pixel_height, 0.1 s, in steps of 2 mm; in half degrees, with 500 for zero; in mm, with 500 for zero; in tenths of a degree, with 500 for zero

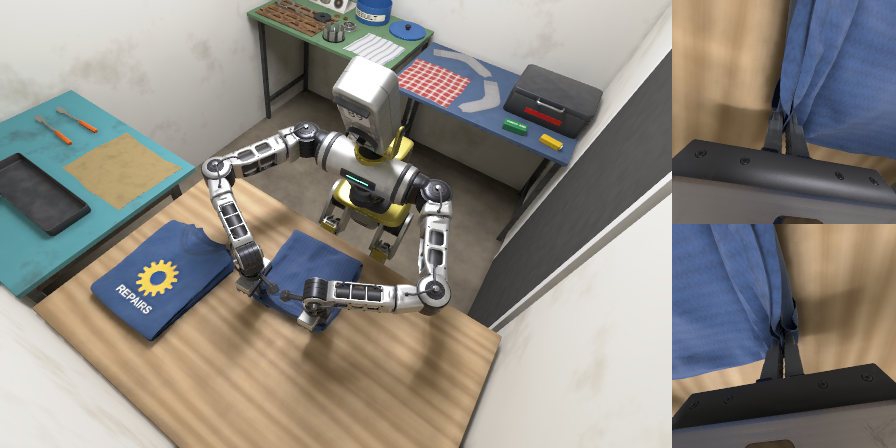R -158 1028 498, 1 100 2, -48 3 -88, 5. L 20 1028 401, 2 100 3, 48 -3 88, 7. Base. Camera 1841, 7 80 60, 100 -8 0

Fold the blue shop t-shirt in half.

R257289406501500500498 L314321406501500500501 B500500500
